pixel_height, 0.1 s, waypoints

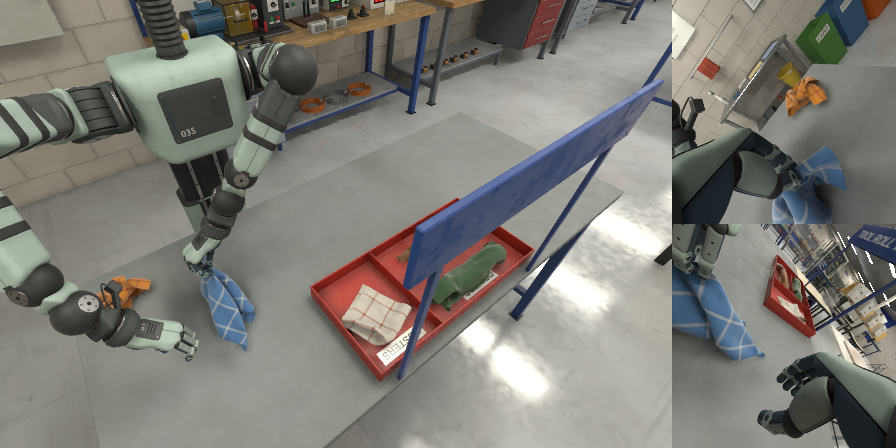R -328 666 299, -1 100 0, 100 1 9, 38, tips 13 14 105, 18 64 105, 3 64 105, -11 65 102. L -324 664 498, -1 100 -1, 81 1 59, 0, tips 13 -30 105, 17 -42 105, 5 -42 105, -10 -38 102. Base. Camera 770, -1 72 69, 100 1 0

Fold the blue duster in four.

R202342084500480500501t500500500i500501500m500501500r500500500 L204267106500500500501t504470485i498516492m499508495r500500500 B500500500
